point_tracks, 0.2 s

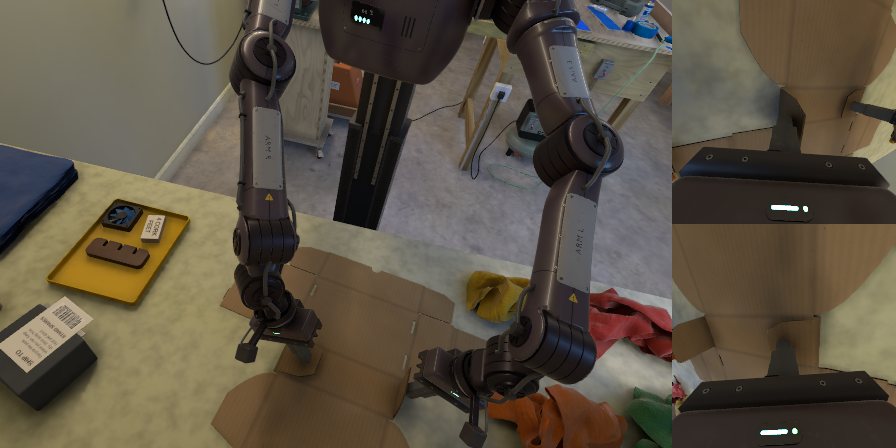R -59 244 745, 29 74 61, -90 -1 44, 0. L 133 289 695, -50 47 73, -80 -57 -18, 0. Base. Camera 741, 12 -66 -74
0: (279.3, 315.4, 0.672)
1: (307.8, 354.9, 0.741)
2: (298.5, 353.3, 0.750)
10: (462.6, 376.4, 0.608)
11: (407.5, 386.5, 0.693)
12: (416.3, 392.2, 0.697)
base: (0.000, 0.000, 0.000)

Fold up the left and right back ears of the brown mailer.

0: (279.2, 315.9, 0.678)
1: (307.3, 355.0, 0.747)
2: (298.0, 353.3, 0.756)
10: (444.3, 371.8, 0.616)
11: (391.6, 382.3, 0.701)
12: (400.6, 388.2, 0.705)
